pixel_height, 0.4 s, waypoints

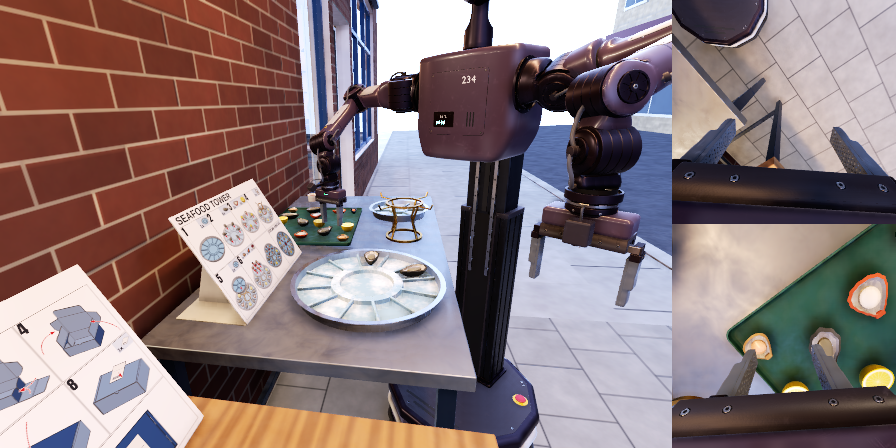R -34 404 1210, 1 100 0, -77 1 64, 63. L 367 285 488, 0 100 0, 63 0 -77, 110. Base. Camera 482, -2 33 95, 100 5 0

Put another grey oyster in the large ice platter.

R322216078500490500500 L574281197500500500500 B500500500
